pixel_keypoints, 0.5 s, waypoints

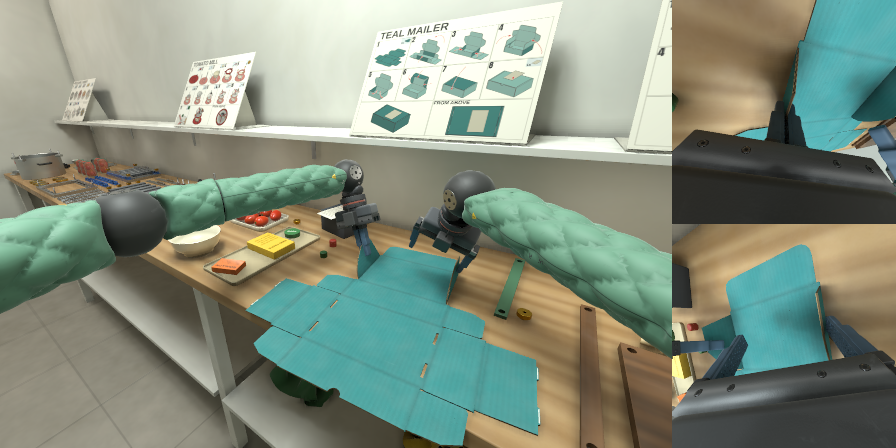R 238 72 713, -2 60 80, 83 45 -32, 110. L 79 74 815, 24 97 3, 80 -18 -58, 2. Base. Camera 1229, -3 -92 -39

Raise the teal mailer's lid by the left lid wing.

R641506460594532466648574465 L517477506531539503526541498 B500499500
